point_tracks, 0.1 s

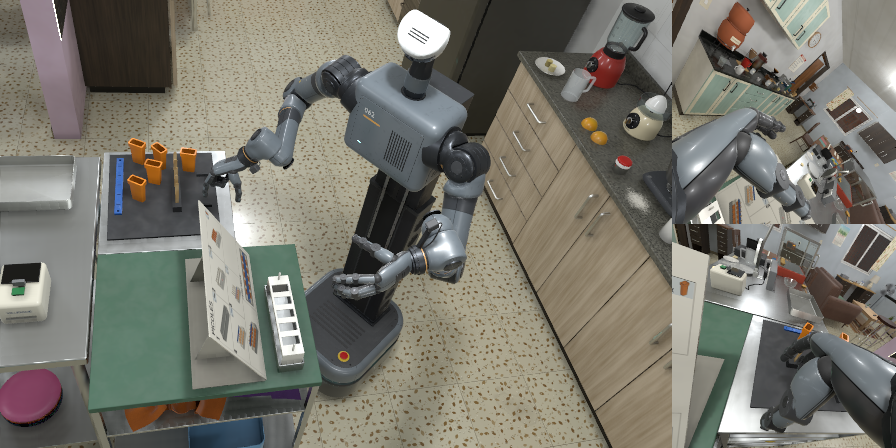R -343 -89 1760, -19 81 56, -98 -21 -1, 54, tips 17 -2 124, 28 94 125, 6 43 74, -13 40 66. L 26 79 1260, -94 -27 23, 35 -76 55, 96, tips 17 13 122, 29 -106 123, 6 -107 125, -18 -107 121. Base. Camera 2351, 17 -64 -75
0: (224.3, 158.6, 1.694)
1: (233.2, 196.0, 1.761)
2: (209.0, 190.7, 1.760)
3: (0.017, -0.002, 0.124)
4: (0.028, 0.094, 0.125)
5: (0.006, 0.043, 0.074)
6: (-0.013, 0.040, 0.066)
10: (400.7, 275.9, 1.232)
11: (356.1, 239.0, 1.292)
12: (337.7, 281.7, 1.228)
13: (0.017, 0.013, 0.122)
14: (0.029, -0.106, 0.123)
15: (0.006, -0.107, 0.125)
16: (-0.018, -0.107, 0.121)
base: (0.000, 0.000, 0.000)

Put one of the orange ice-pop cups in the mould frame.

0: (211.4, 148.4, 1.707)
1: (219.9, 186.3, 1.772)
2: (196.2, 180.2, 1.773)
3: (0.017, -0.003, 0.123)
5: (0.006, 0.044, 0.074)
10: (400.7, 276.0, 1.232)
11: (356.0, 239.0, 1.292)
12: (337.7, 281.8, 1.228)
